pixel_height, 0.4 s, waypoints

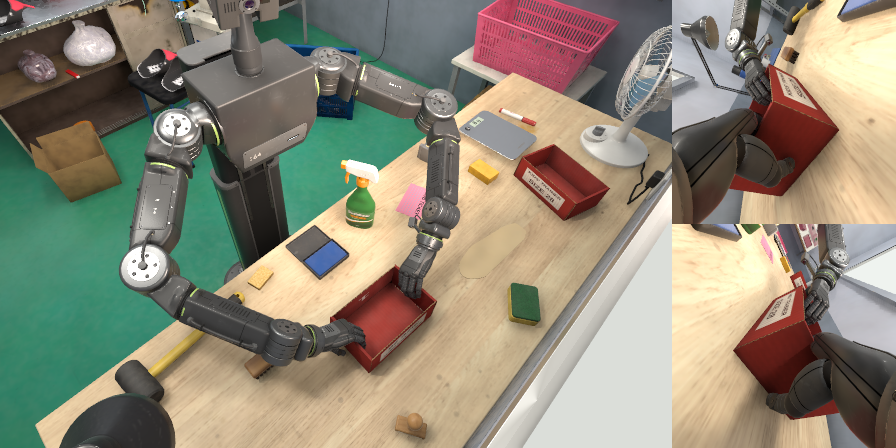R 32 897 345, 40 91 -14, 74 -23 63, 24, tips 12 21 105, 17 58 105, 4 58 105, -11 58 102, -23 60 91. L 190 888 486, 8 91 -40, 73 23 65, 1, tips 12 -36 102, 17 -49 104, 4 -50 104, -10 -53 102, -23 -55 92. Base. Camera 919, 0 79 61, 100 0 0

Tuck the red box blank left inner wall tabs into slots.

R348346016499500500501t500500500i500500500m500500500r500500500l500500501 L408293010499500499499t504489496i500505499m500504498r500502499l501502499 B500500500
